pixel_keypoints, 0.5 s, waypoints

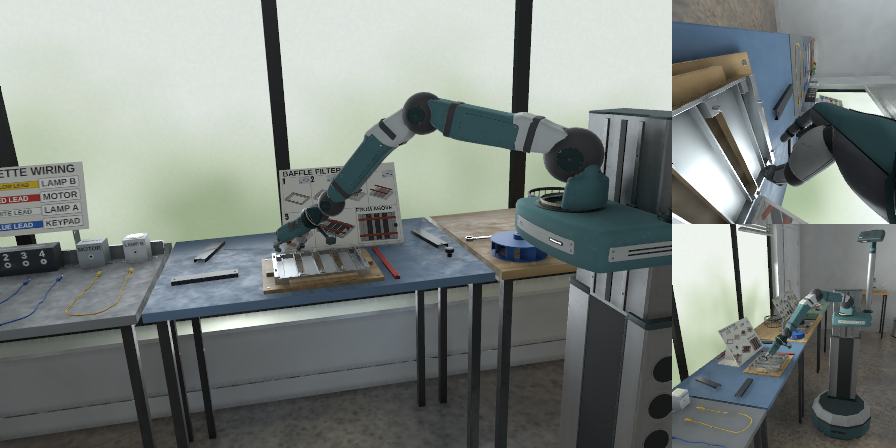R -143 74 1545, -10 54 84, -98 7 -17, 27, tips 15 17 124, 15 77 126, 7 43 70. Base. Camera 573, -6 -96 -27

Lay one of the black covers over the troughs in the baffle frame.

R453504498458532499446534500t500500500i501501500m499501504 B500500500
